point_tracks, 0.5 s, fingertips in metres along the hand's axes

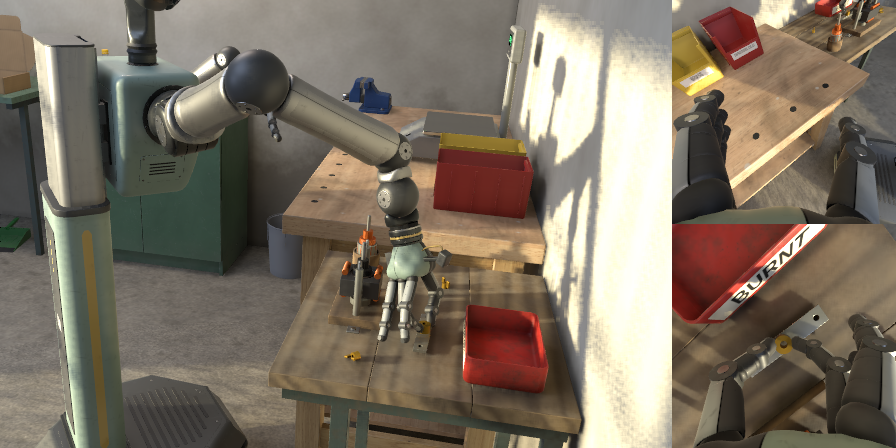R 160 177 1202, 21 97 7, -73 21 -65, 15, tips 0 -17 144, 23 78 145, 0 15 146, -23 87 142. L -104 -268 1821, 64 69 -34, -73 43 -53, 126, tips 0 76 145, 23 -74 147, 0 -74 147, -23 -74 147. Camera 621, 5 -93 -36
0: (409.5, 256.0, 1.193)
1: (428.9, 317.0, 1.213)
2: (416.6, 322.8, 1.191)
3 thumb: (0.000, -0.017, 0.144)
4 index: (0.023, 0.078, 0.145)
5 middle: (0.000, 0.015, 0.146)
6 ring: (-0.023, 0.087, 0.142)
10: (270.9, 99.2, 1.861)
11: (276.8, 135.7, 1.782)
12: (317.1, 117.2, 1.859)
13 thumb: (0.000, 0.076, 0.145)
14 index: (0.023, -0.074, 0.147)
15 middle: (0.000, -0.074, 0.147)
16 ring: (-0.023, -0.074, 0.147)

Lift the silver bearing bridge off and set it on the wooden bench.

0: (409.1, 256.5, 1.194)
1: (426.1, 318.8, 1.209)
2: (419.0, 322.1, 1.196)
3 thumb: (0.000, -0.009, 0.141)
5 middle: (0.000, 0.002, 0.141)
6 ring: (-0.023, 0.088, 0.141)
10: (270.9, 99.2, 1.861)
11: (276.8, 135.7, 1.782)
12: (317.2, 117.2, 1.859)
